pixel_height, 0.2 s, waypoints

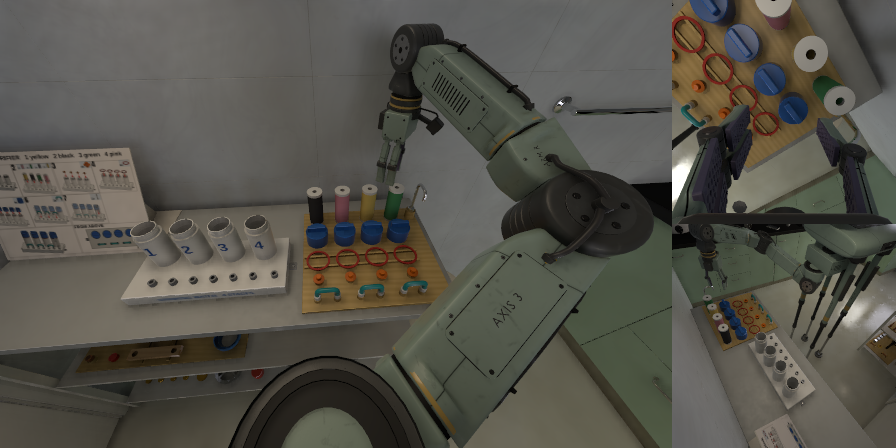R 141 307 500, -1 100 -1, 53 2 85, 66. Base. Head -5 45. Camera 548, 0 71 71, 100 0 0

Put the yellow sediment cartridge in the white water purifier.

R379165230502470499500 B500500500
